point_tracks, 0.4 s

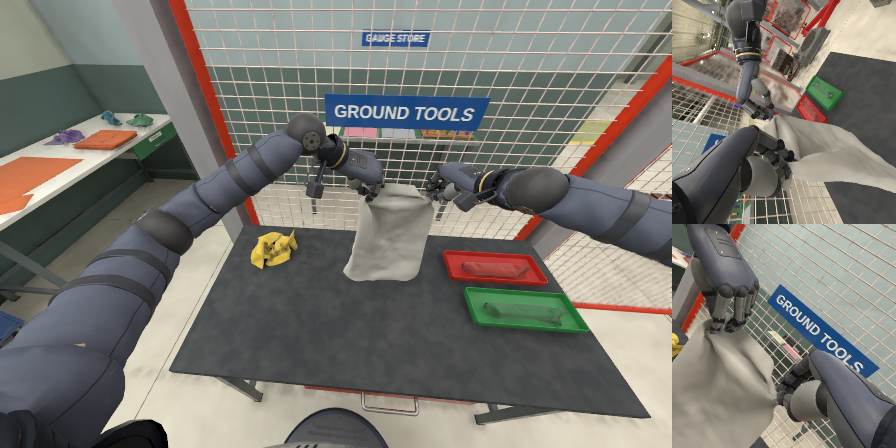R 240 -69 556, -12 37 92, -29 -90 33, 0, tips 13 46 122, 18 56 125, 4 54 125, -13 50 122, -28 51 109. L 75 -76 564, 14 37 92, -99 1 15, 0, tips 16 -50 120, 29 -52 125, 5 -56 127, -12 -48 122, -27 -50 109. Base. Head 5 45. Camera 1606, 0 -71 -71
0: (463.2, 165.8, 0.445)
1: (433.5, 198.7, 0.552)
2: (430.0, 191.7, 0.559)
3: (0.013, 0.046, 0.122)
4: (0.018, 0.056, 0.125)
5: (0.004, 0.054, 0.125)
6: (-0.013, 0.050, 0.122)
7: (-0.028, 0.051, 0.109)
10: (364.0, 163.5, 0.453)
11: (360.8, 192.7, 0.565)
12: (368.8, 192.5, 0.562)
13: (0.016, -0.050, 0.120)
14: (0.029, -0.052, 0.125)
15: (0.005, -0.056, 0.127)
16: (-0.012, -0.048, 0.122)
17: (-0.027, -0.050, 0.109)
base: (0.000, 0.000, 0.000)
head: (0.086, 0.786)

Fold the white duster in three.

0: (463.4, 165.6, 0.445)
1: (433.6, 198.5, 0.552)
2: (430.1, 191.6, 0.559)
3: (0.019, 0.071, 0.107)
4: (0.020, 0.036, 0.116)
5: (0.005, 0.046, 0.121)
10: (363.6, 163.0, 0.453)
11: (360.5, 192.4, 0.565)
12: (368.5, 192.2, 0.562)
13: (0.019, -0.069, 0.109)
14: (0.020, -0.036, 0.117)
15: (0.005, -0.044, 0.120)
16: (-0.012, -0.047, 0.122)
17: (-0.028, -0.050, 0.109)
